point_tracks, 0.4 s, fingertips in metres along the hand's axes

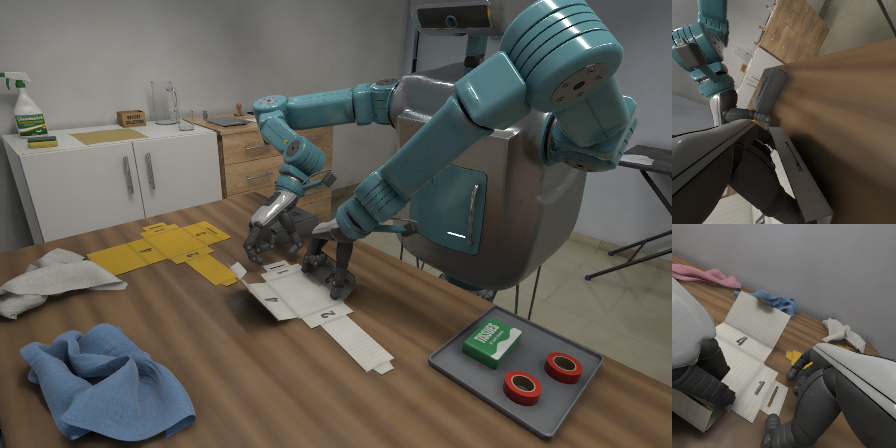R -119 72 804, 13 98 14, -83 19 -53, 36, tips 15 12 111, 15 82 113, 6 44 74. L -30 101 744, -28 93 23, 56 36 -75, 61, tips 14 6 124, 15 -97 125, 6 -44 74. Base. Camera 408, 3 -91 -40
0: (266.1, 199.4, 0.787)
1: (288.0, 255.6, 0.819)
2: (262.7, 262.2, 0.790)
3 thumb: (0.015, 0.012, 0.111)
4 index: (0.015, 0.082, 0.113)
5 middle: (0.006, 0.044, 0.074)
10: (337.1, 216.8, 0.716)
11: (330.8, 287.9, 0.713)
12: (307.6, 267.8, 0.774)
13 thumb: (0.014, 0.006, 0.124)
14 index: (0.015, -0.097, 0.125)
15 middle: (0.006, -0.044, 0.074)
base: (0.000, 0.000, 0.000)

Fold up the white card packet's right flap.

0: (265.4, 203.0, 0.788)
1: (287.6, 258.7, 0.820)
2: (262.5, 265.6, 0.791)
5 middle: (0.006, 0.044, 0.075)
10: (337.3, 220.9, 0.716)
11: (330.4, 291.5, 0.716)
12: (308.3, 271.8, 0.774)
13 thumb: (0.015, 0.003, 0.125)
